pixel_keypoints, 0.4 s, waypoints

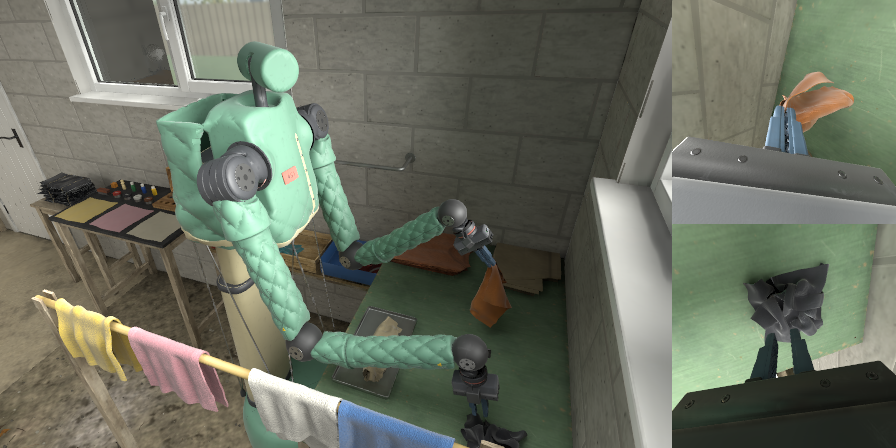R 389 503 1110, 26 88 40, 88 -5 -48, 18. L 494 123 1316, 64 75 18, -67 42 61, 2. Base. Camera 1974, -6 -85 -53

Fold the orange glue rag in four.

R636728500 L613515501630559504639554499 B500500500
